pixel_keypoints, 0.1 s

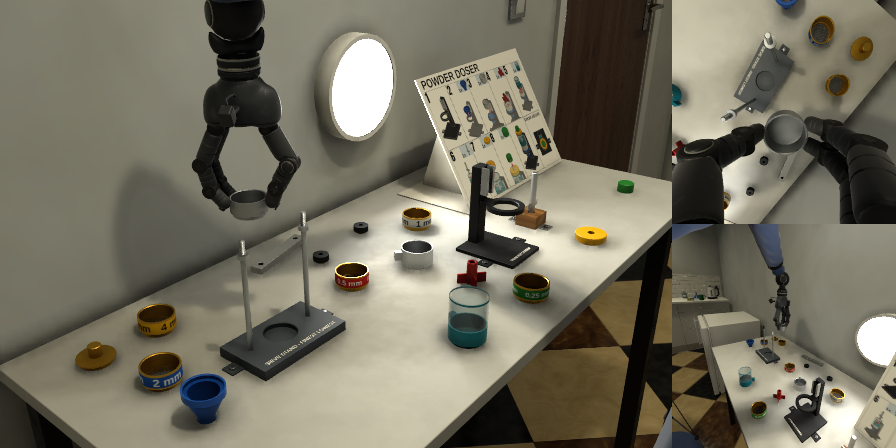R -129 -44 1068, 2 91 42, -98 -7 20, 48, tips 0 -35 176, 15 35 178, -15 36 178. Base. Camera 604, -2 -91 -41

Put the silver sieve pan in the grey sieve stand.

R416312452440438454404435453t500520494i500484496m500483496 B500500500
